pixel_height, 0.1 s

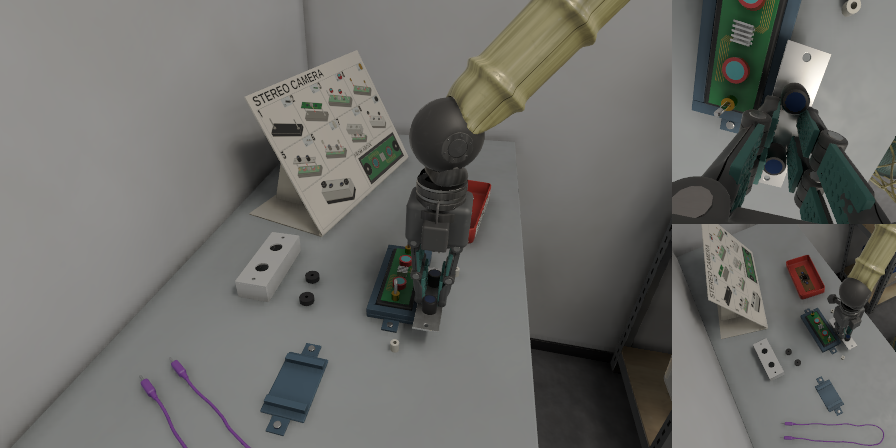R 121 431 499, 0 100 -1, 95 0 -30, 18. Camera 498, -3 54 84, 100 5 0

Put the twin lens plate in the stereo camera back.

R416254092500500500494
